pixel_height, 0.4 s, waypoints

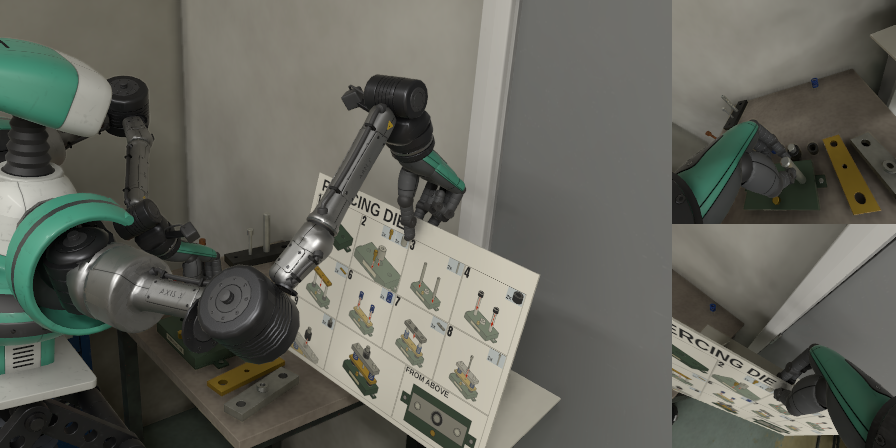R 132 504 1088, -14 98 -12, 78 18 59, 0, tips 16 39 124, 24 50 126, 6 52 124, -10 43 56, -22 42 51. L -203 786 1362, 21 97 -12, -56 2 -83, 3, tips 16 -33 124, 17 -58 125, 7 -45 63, -10 -43 56, -22 -42 50. Base. Camera 907, 2 42 91, 100 -4 0

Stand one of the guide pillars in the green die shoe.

R413229404t509536480i492477488m498487492r500499500l501499501 L208301118499500500497t502485495i502514494m500500500r500500500l500500500 B500500500
